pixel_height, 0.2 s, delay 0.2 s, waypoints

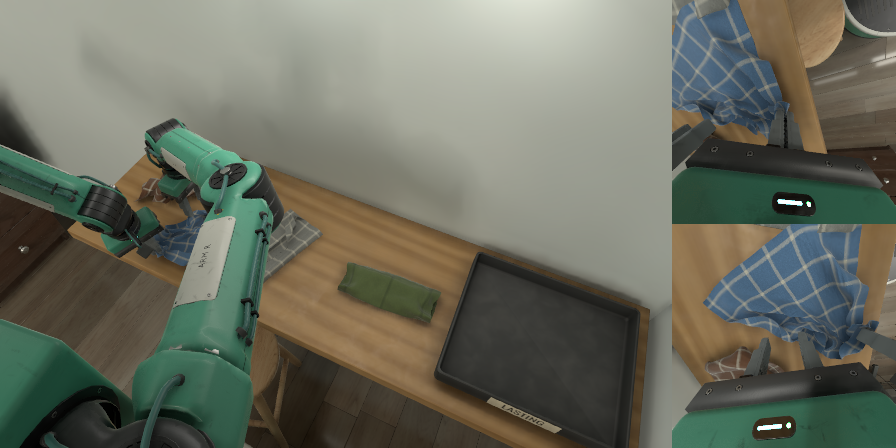R -339 866 701, 1 100 0, -42 0 -91, 41. L -420 893 592, 12 97 21, -82 21 -54, 2. Base. Camera 927, 0 80 60, 100 0 0

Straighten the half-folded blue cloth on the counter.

R193205056500500500500 L153248034499500501498 B500500500
